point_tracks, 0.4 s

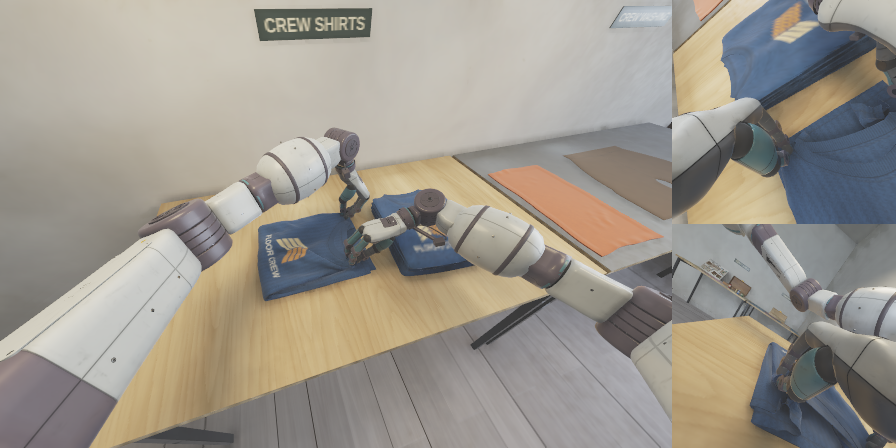R 59 100 660, -52 70 49, -81 -21 -55, 0, tips 22 53 151, 30 72 155, 6 67 153. L 31 -40 808, -41 72 56, -87 -12 -48, 0, tips 21 -55 150, 31 -66 154, 6 -67 153. Base. Head -5 45. Camera 588, 0 -71 -71
0: (380.2, 228.8, 0.601)
1: (357.7, 257.4, 0.665)
2: (352.6, 256.5, 0.654)
3: (0.022, 0.053, 0.151)
4: (0.030, 0.072, 0.155)
5: (0.006, 0.067, 0.153)
10: (359.1, 184.7, 0.741)
11: (341.2, 211.5, 0.803)
12: (345.9, 212.3, 0.813)
13: (0.021, -0.055, 0.150)
14: (0.031, -0.066, 0.154)
15: (0.006, -0.067, 0.153)
base: (0.000, 0.000, 0.000)
head: (-0.089, 0.786)

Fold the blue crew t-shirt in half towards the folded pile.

0: (380.0, 228.8, 0.600)
1: (357.8, 257.3, 0.665)
2: (352.7, 256.6, 0.654)
3: (0.024, 0.069, 0.145)
4: (0.029, 0.055, 0.148)
5: (0.007, 0.062, 0.150)
10: (358.9, 184.5, 0.740)
11: (341.5, 211.6, 0.803)
12: (346.2, 212.3, 0.813)
13: (0.024, -0.070, 0.144)
14: (0.029, -0.053, 0.149)
15: (0.006, -0.062, 0.151)
